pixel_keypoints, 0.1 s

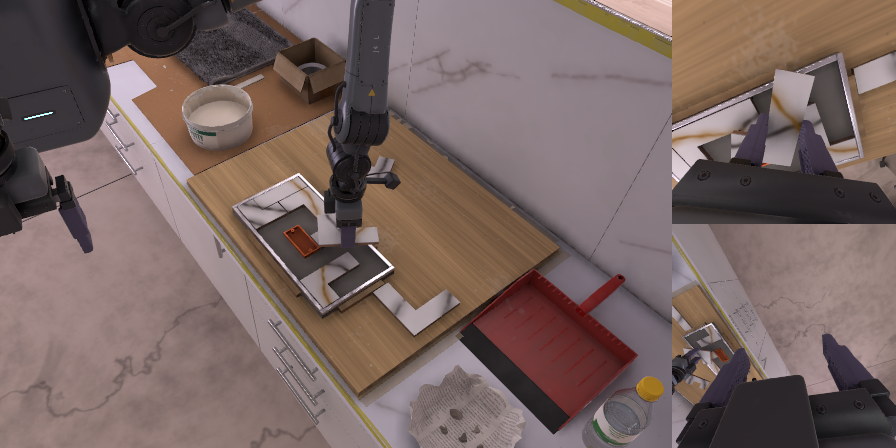R -334 31 622, 0 66 75, -92 30 -26, 94. L 23 19 1156, 0 65 76, 6 76 -65, 39. Base. Camera 975, 0 -66 -76

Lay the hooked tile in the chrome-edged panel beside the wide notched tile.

R151424500 L493462492498535496489509489 B500500500
